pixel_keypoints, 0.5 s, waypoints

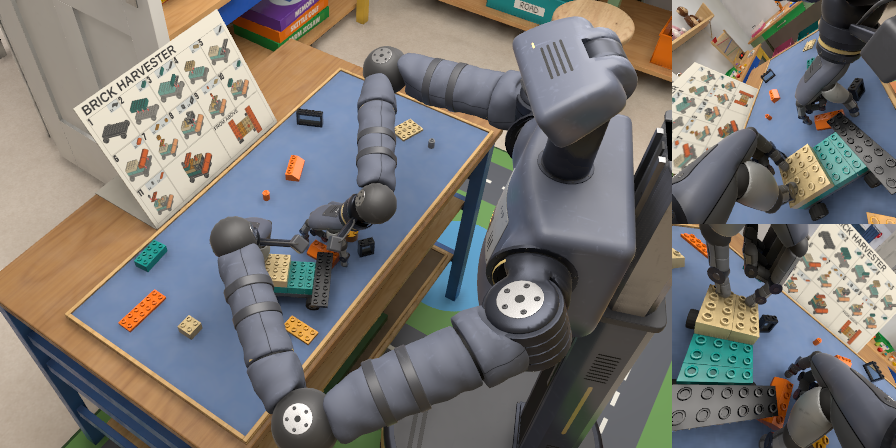R -23 53 1389, 0 65 76, -81 -44 37, 56, tips 15 -2 124, 16 95 125, 6 44 75, -10 40 66, -21 39 60. L -138 71 1287, 0 65 76, -8 76 -64, 7, tips 15 -31 125, 15 -64 126, 7 -44 74, -10 -41 66, -21 -39 59. Base. Camera 1859, 0 -65 -76

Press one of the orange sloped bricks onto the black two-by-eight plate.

R487479500500548502475527498t499507500i499487501m500500499r501500500l500500500 L421498503426569502428549504t499506500i500502499m500500500r500500500l500500500 B500500500
